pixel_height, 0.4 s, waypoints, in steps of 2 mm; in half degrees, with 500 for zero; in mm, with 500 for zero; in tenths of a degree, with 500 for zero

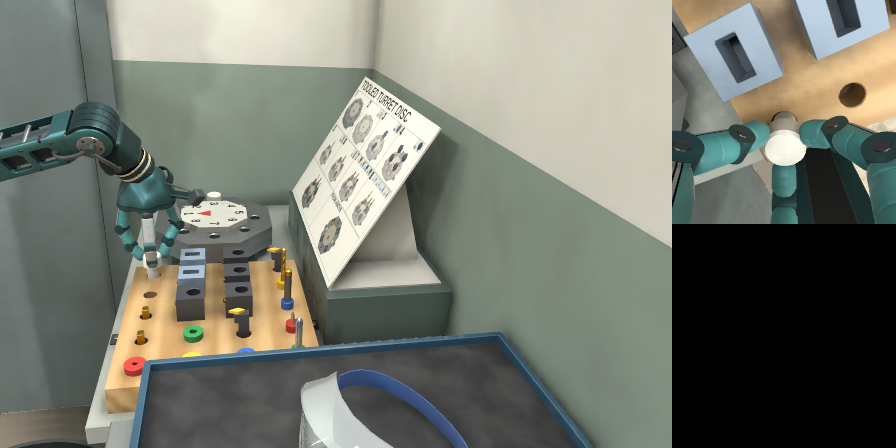R -293 453 814, 0 100 0, -67 0 -74, 25, tips 0 -21 152, 18 11 152, -18 11 152. Base. Camera 1387, 3 42 91, 100 -6 0

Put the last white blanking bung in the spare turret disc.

R170218496499504500485t500511495i485491492m515491492 B500500500
